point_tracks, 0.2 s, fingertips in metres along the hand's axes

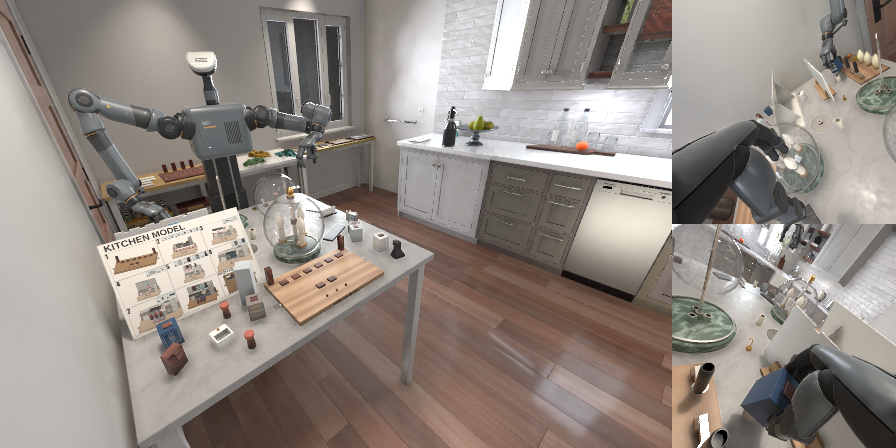R -766 12 1245, 16 86 48, 96 -4 -26, 44, tips 17 16 123, 26 77 125, 6 77 124, -13 42 57. L -126 -281 1279, 5 90 44, 60 -38 70, 66, tips 16 -6 124, 27 -88 125, 6 -88 125, -13 -40 67. Base. Camera 1524, -5 -89 -45
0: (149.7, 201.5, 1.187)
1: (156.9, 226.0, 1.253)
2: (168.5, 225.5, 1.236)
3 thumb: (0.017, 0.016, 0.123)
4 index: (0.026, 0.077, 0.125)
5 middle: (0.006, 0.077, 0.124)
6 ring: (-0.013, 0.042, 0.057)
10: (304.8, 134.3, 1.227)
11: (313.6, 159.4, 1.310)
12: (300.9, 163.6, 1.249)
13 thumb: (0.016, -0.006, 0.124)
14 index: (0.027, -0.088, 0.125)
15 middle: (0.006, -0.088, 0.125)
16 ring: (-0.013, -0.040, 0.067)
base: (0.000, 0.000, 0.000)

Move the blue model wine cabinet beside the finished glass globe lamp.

0: (158.0, 199.0, 1.201)
1: (167.5, 223.2, 1.266)
2: (177.0, 221.6, 1.257)
3 thumb: (0.019, 0.037, 0.119)
4 index: (0.025, 0.067, 0.123)
5 middle: (0.006, 0.066, 0.122)
6 ring: (-0.013, 0.041, 0.057)
10: (304.8, 134.4, 1.228)
11: (313.6, 159.6, 1.310)
12: (301.0, 163.8, 1.250)
13 thumb: (0.016, -0.005, 0.124)
16 ring: (-0.013, -0.040, 0.066)
